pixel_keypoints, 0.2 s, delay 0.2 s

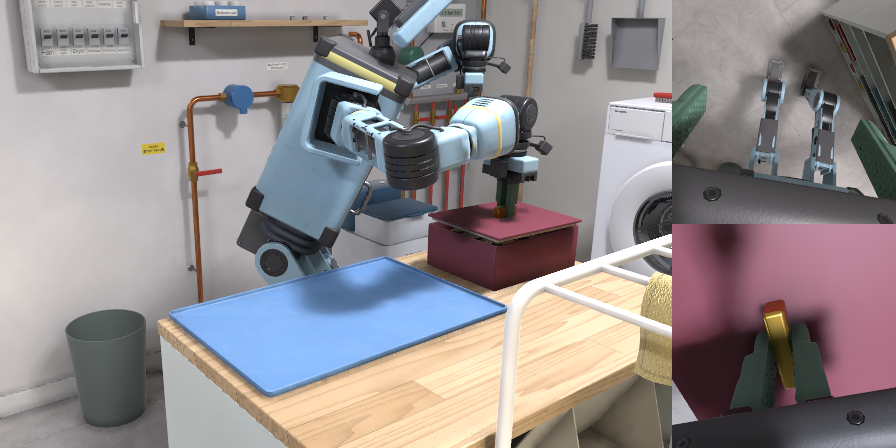R 364 -30 1498, -3 96 29, 57 25 -78, 13. L 367 -290 1896, 0 96 29, -15 28 -95, 110. Base. Camera 535, 0 -96 -29

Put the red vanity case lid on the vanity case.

R672395516661473515671477519 L636273500 B500500500
